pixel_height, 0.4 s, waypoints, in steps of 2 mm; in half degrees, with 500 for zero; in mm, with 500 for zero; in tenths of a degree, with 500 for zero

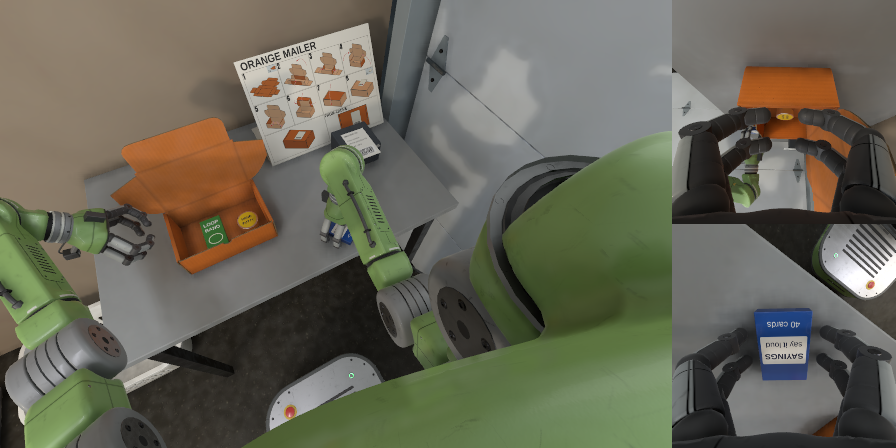R 15 733 416, 1 100 -1, -48 0 -88, 80, tips 18 -48 146, 18 48 146, -18 48 146, -18 -48 146. L -432 627 335, 57 77 30, -46 0 89, 26, tips 18 21 131, 18 -21 130, -18 -21 130, -18 21 130. Base. Camera 1549, 0 86 51, 100 0 0

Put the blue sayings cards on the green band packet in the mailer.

R340227408500500500490t500505500i500495500m500495500r500505500 L149235461500500500501t500500499i500499500m500499500r500500500 B500500500
